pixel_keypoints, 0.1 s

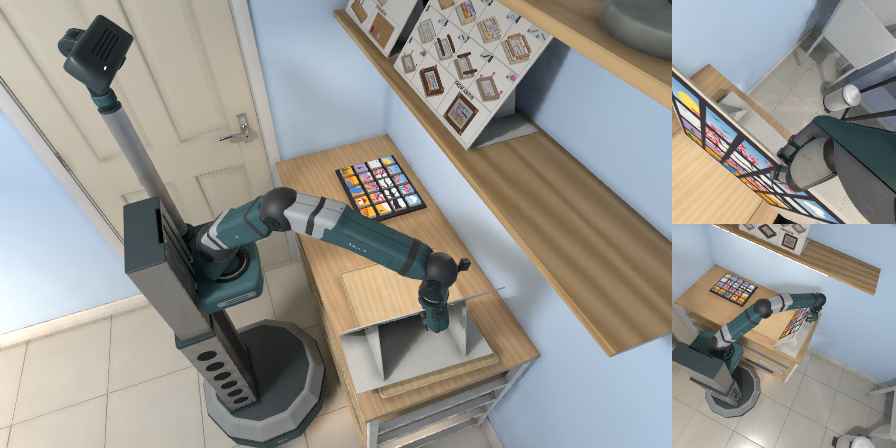R 229 219 1011, -11 8 99, 24 97 -6, 0, tips 15 39 124, 21 51 124, 4 52 124. Base. Camera 1227, -6 -65 -76

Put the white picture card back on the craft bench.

R602620506583606505586618505t503527487i499482491m501491495 B500500500
